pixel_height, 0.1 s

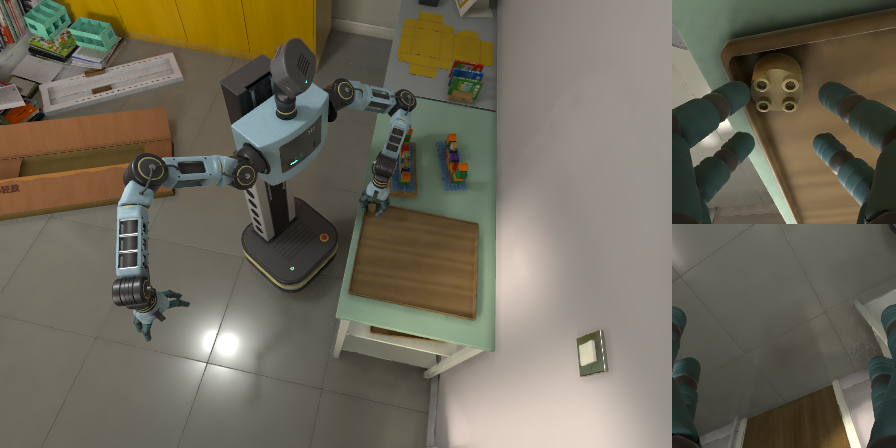R -432 1130 305, 0 100 0, 67 0 75, 112, tips 19 -66 131, 19 66 131, -19 66 131, -19 -66 131. L 214 1321 797, -10 97 -22, 92 0 -39, 40, tips 19 28 131, 19 -28 131, -19 -28 131, -19 28 131. Base. Camera 1358, 5 88 48, 100 -5 0

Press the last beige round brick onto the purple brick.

R162315228500500500500 L375209033500500500501i500500500m500500500r500499500 B500500500
